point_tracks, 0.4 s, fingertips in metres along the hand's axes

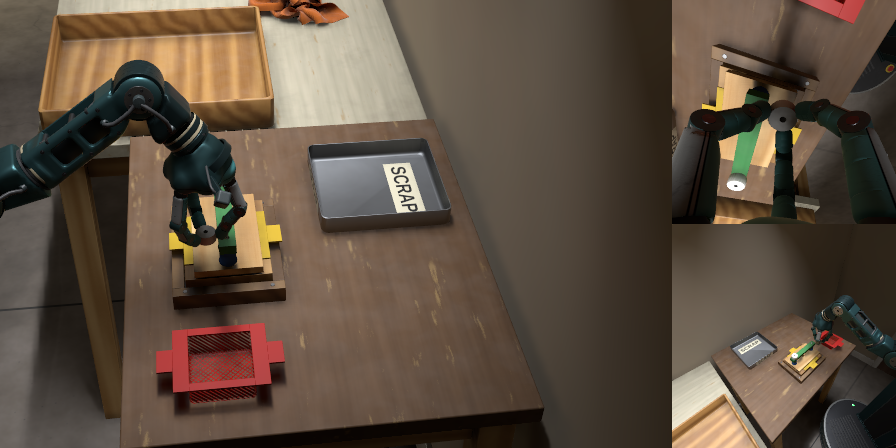R -191 7 1426, -2 77 64, -100 -6 3, 24, tips 0 -23 153, 18 10 153, -15 9 152. Base. Camera 1061, 2 -77 -64
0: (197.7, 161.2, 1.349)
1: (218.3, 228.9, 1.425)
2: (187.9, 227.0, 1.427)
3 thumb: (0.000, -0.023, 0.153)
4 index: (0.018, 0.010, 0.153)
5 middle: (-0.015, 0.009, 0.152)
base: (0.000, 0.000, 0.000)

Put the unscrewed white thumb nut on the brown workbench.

0: (146.1, 219.0, 1.342)
1: (164.4, 284.1, 1.418)
2: (144.5, 281.6, 1.421)
3 thumb: (0.000, -0.015, 0.150)
4 index: (0.006, 0.004, 0.147)
5 middle: (-0.007, 0.005, 0.149)
